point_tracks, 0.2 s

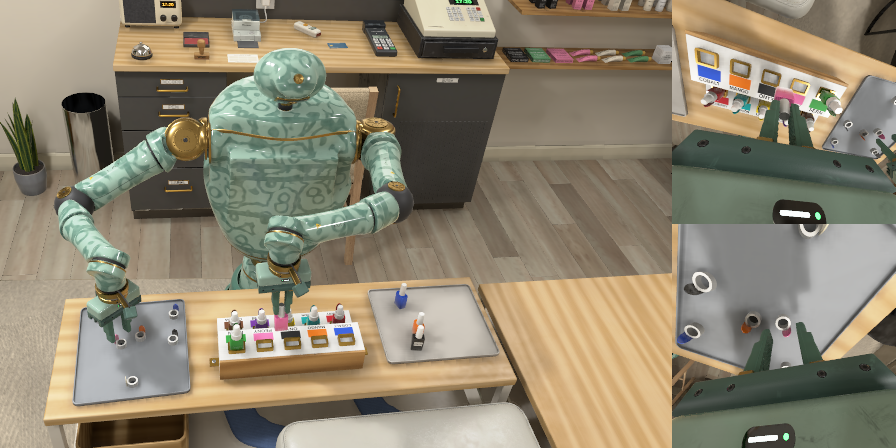R -503 249 1561, -10 78 62, -60 45 -66, 34. L -120 184 1487, -9 77 63, -97 9 -24, 14. Base. Camera 1268, 9 -78 -62
0: (112.2, 293.4, 1.487)
1: (127.2, 324.2, 1.579)
2: (108.2, 337.1, 1.543)
10: (282.7, 266.6, 1.412)
11: (272.9, 307.3, 1.483)
12: (288.1, 305.6, 1.492)
base: (0.000, 0.000, 0.000)

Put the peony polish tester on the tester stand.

0: (112.3, 293.3, 1.487)
1: (127.2, 324.2, 1.578)
2: (108.2, 337.1, 1.543)
10: (268.2, 275.9, 1.419)
11: (262.0, 315.7, 1.491)
12: (271.0, 315.0, 1.496)
